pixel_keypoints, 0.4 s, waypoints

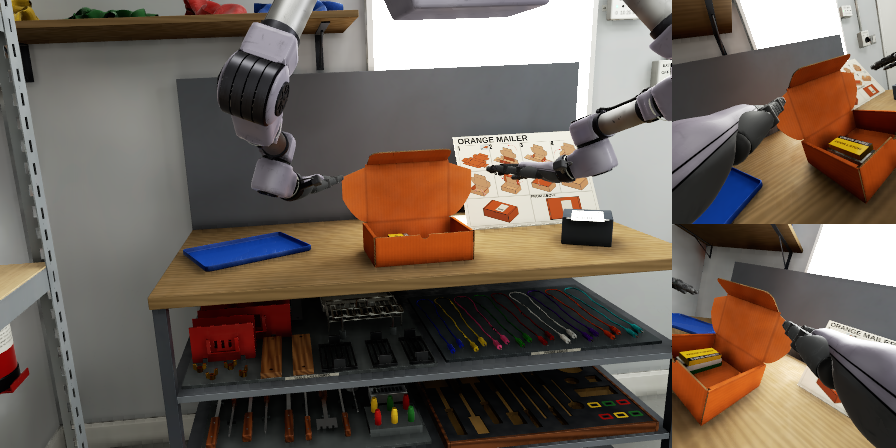R 432 -62 1349, -48 77 42, -39 -62 68, 29, tips 56 104 74, 30 144 97, 5 153 102, -20 145 97, -44 120 88. L -13 -30 1301, 48 70 53, -15 66 -74, 28, tips 55 -104 74, 30 -141 100, 5 -153 102, -20 -145 97, -44 -122 85. Base. Camera 1214, -4 -97 -23

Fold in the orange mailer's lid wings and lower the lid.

R696426514666487510660475510t499501500i500500500r500500500l499502497 L472448516502507509500488517t500500500i500497496m500500500r500500500l500501501 B500500500
